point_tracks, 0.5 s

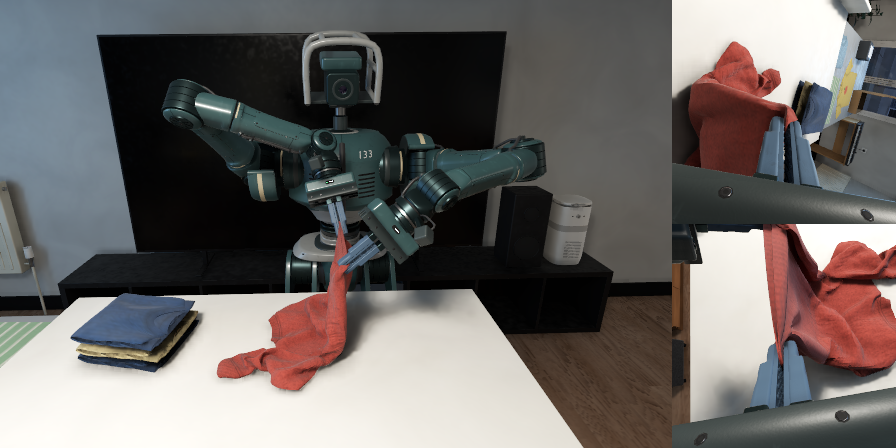R 12 14 892, 22 93 -28, -97 23 -1, 3. L 19 72 742, -77 63 5, -63 -75 -21, 4. Base. Camera 1373, -1 -94 -33
0: (328.2, 179.5, 0.927)
1: (345.4, 228.4, 0.893)
2: (335.2, 230.8, 0.892)
10: (397.8, 221.1, 0.737)
11: (341.7, 258.5, 0.740)
12: (349.8, 268.1, 0.745)
base: (0.000, 0.000, 0.000)

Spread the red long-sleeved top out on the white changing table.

0: (333.1, 184.8, 0.933)
1: (350.2, 233.5, 0.898)
2: (341.1, 235.7, 0.898)
10: (403.6, 226.6, 0.740)
11: (348.7, 264.9, 0.745)
12: (355.6, 272.8, 0.749)
